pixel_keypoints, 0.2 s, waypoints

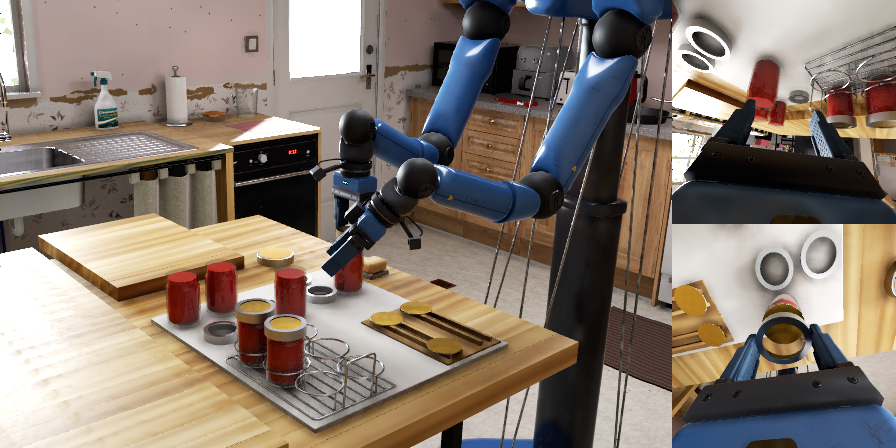R 36 14 1708, -3 96 27, -60 -24 76, 70. L -5 67 1505, -69 67 28, -10 30 -95, 77. Base. Camera 669, 1 -95 -30

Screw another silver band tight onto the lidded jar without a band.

R518427500528516501504502498 L540489500 B500500500
